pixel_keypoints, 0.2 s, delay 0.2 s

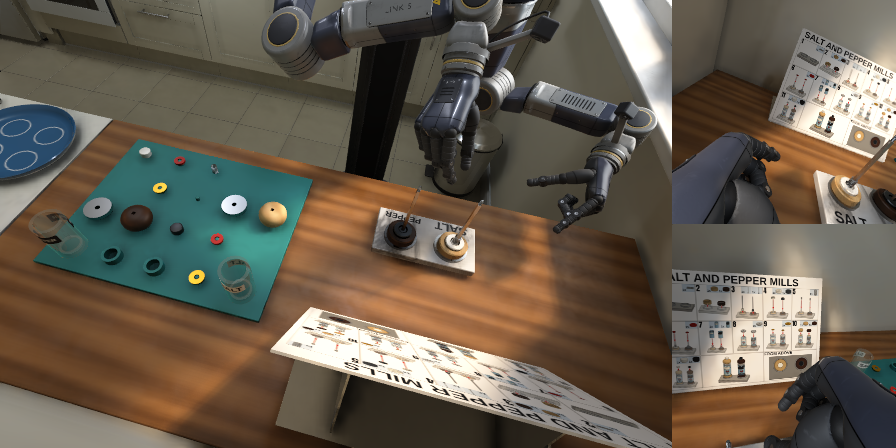R 195 -87 552, 28 79 55, -68 57 -47, 16, tips 15 26 125, 15 69 126, 6 44 74, -10 40 66, -22 39 59. L 419 -39 692, -89 33 30, -11 -82 57, 72, tips 15 12 123, 15 -106 124, 6 -44 74, -10 -40 66, -22 -39 59. Base. Camera 1463, 7 -57 -82

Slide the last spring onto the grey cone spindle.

R542309560564400563555418562t500500500i500500500m500500500r500500499l501500499 L775437499697445497717496502t500500500i500500500m500500500r500500500l500500501 B500500500
